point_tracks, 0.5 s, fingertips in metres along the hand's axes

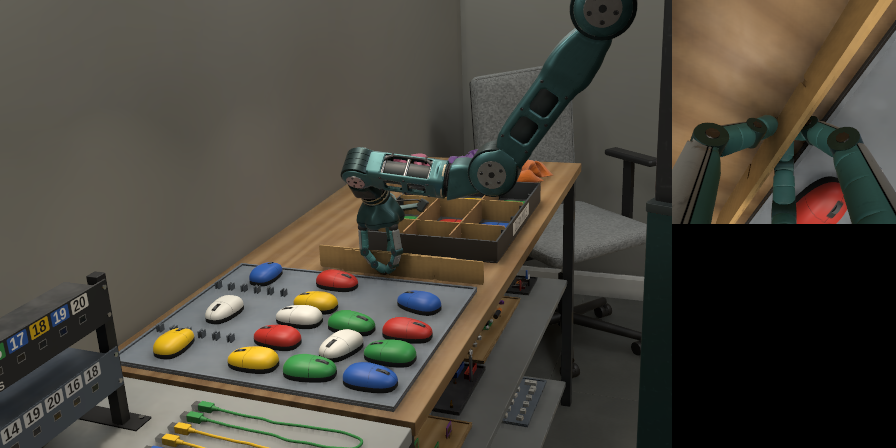R 106 89 1816, 13 95 27, -41 30 -86, 4, tips 0 -15 152, 7 4 151, -6 4 151. Base. Camera 701, -7 -94 -32
0: (378.8, 210.5, 1.783)
1: (387.5, 263.1, 1.826)
2: (383.4, 267.0, 1.806)
3 thumb: (0.000, -0.015, 0.152)
4 index: (0.007, 0.004, 0.151)
5 middle: (-0.006, 0.004, 0.151)
base: (0.000, 0.000, 0.000)

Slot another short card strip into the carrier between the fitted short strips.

0: (378.8, 210.8, 1.783)
1: (388.3, 262.6, 1.830)
2: (382.6, 268.1, 1.802)
3 thumb: (0.000, -0.019, 0.152)
4 index: (0.012, 0.007, 0.152)
5 middle: (-0.012, 0.007, 0.151)
